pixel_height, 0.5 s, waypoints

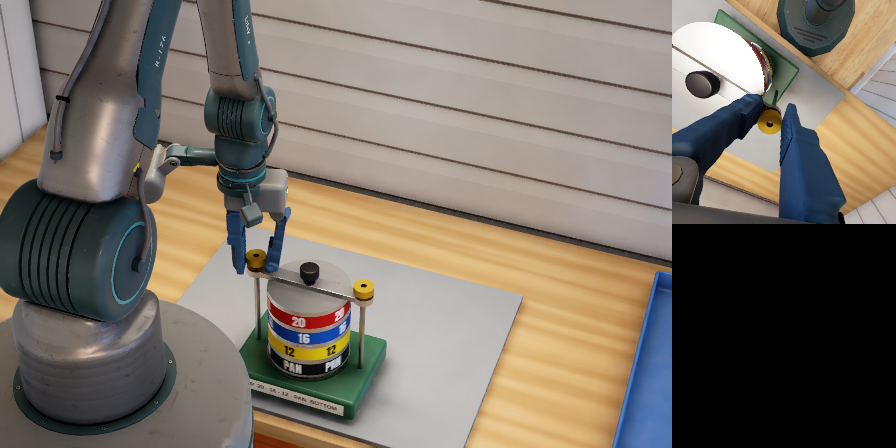R -108 996 1247, 0 100 -1, -100 0 6, 28. Base. Camera 1203, 1 60 80, 100 -2 0

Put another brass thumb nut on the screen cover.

R245252207500626499472 B500500500
